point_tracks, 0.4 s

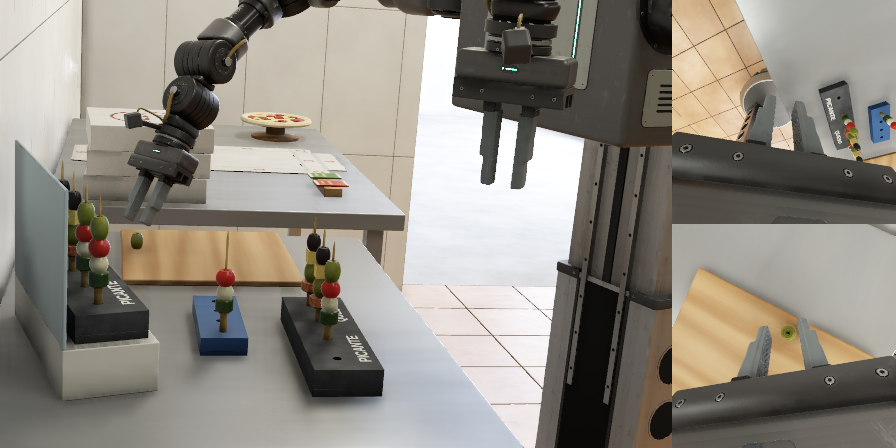R -324 -15 1731, -39 91 -18, -77 -21 60, 31. L 168 -50 1057, -8 97 24, -91 -17 39, 20. Camera 490, 7 -97 -24
0: (168.4, 148.9, 1.752)
1: (148.5, 217.3, 1.716)
2: (128.1, 210.9, 1.746)
10: (516.9, 52.8, 1.028)
11: (483.4, 170.1, 1.065)
12: (522.2, 176.1, 1.049)

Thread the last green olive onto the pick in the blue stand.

0: (165.5, 165.1, 1.759)
1: (145.5, 233.5, 1.723)
2: (126.4, 227.5, 1.752)
